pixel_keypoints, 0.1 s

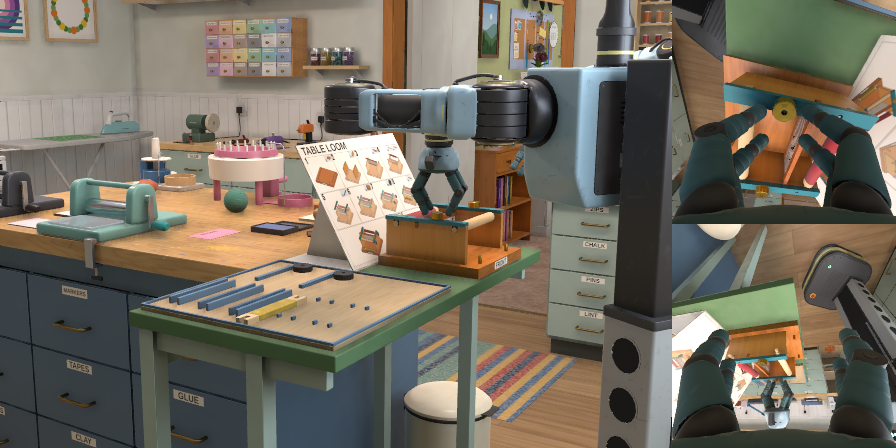R 495 -130 2021, -34 93 -17, 71 13 -69, 112, tips 19 -66 131, 19 66 131, -19 66 131, -19 -66 131. L 221 -36 1801, 3 96 26, -94 -6 35, 36, tips 19 26 131, 19 -26 131, -19 -26 131, -19 25 131. Base. Camera 435, 0 -98 -18

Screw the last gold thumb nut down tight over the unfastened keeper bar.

R717351500t500500500i500500500r500500500 L599393500586475492607474509t500500500i500501500m500500500r500500500 B500500500
